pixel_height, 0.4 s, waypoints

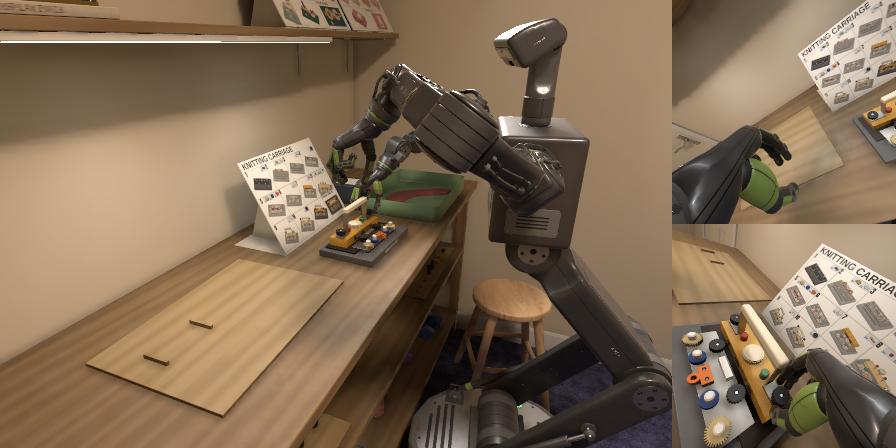R 97 494 1367, 1 98 -21, -99 -1 -10, 29, tips 15 25 124, 23 69 125, 6 69 125, -10 40 66, -22 39 59. L 34 270 948, 1 100 0, 95 -1 -30, 31, tips 15 -23 124, 24 -69 125, 6 -70 125, -10 -40 66, -21 -39 60. Base. Camera 574, -1 37 93, 100 1 0

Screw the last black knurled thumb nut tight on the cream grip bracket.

R367209080500500500495t500504500i501496500m500495500r500500500l500500500 L352178304500500500501t500500500m500500499r500501499l500500500 B500500500
